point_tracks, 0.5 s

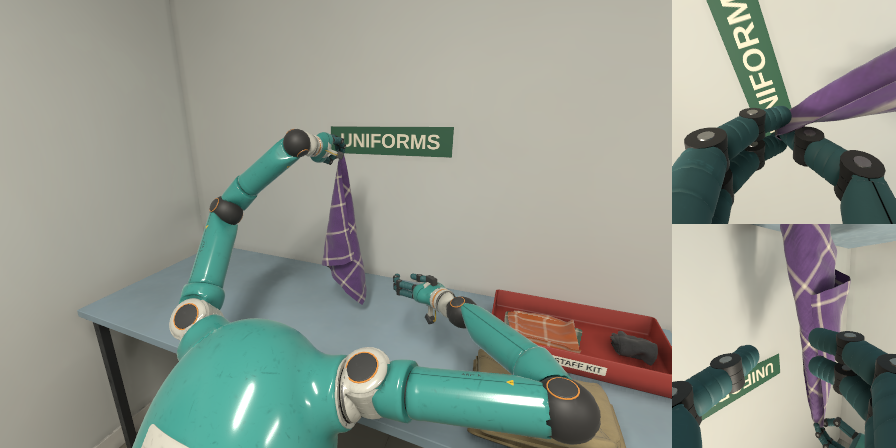R 204 159 1064, -38 -19 91, -92 15 -35, 36, tips 0 -27 146, 12 26 147, -12 26 147. L 8 -233 1172, 47 -9 88, -36 89 29, 0, tips 0 5 146, 12 -3 146, -12 -4 148. Base. Camera 735, -3 -95 -32
0: (431.2, 293.2, 0.956)
1: (413.9, 276.0, 1.074)
2: (397.4, 279.9, 1.055)
3: (0.000, -0.027, 0.146)
4: (0.012, 0.026, 0.147)
5: (-0.012, 0.026, 0.147)
10: (318.2, 146.2, 1.067)
11: (336.4, 152.8, 1.175)
12: (338.7, 146.8, 1.169)
13: (0.000, 0.005, 0.146)
14: (0.012, -0.003, 0.146)
15: (-0.012, -0.004, 0.148)
base: (0.000, 0.000, 0.000)

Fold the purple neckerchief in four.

0: (439.2, 281.5, 0.956)
1: (419.3, 272.5, 1.077)
2: (403.4, 276.8, 1.054)
3: (0.000, -0.028, 0.146)
10: (317.4, 145.7, 1.072)
11: (341.1, 152.6, 1.170)
12: (343.1, 146.6, 1.163)
13: (0.000, -0.011, 0.139)
14: (0.012, 0.007, 0.142)
15: (-0.012, 0.008, 0.142)
